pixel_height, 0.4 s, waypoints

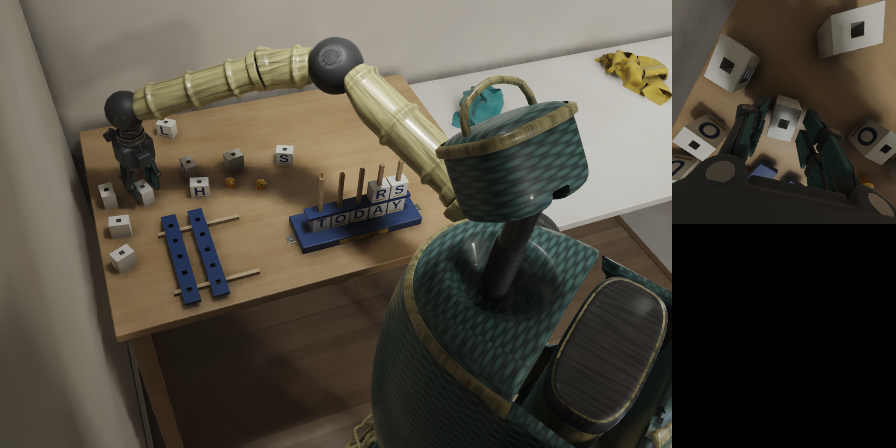R -411 1126 1109, 0 100 0, 73 0 68, 46. Base. Camera 1178, 5 75 67, 100 -6 0

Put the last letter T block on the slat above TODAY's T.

R141182057500501500475
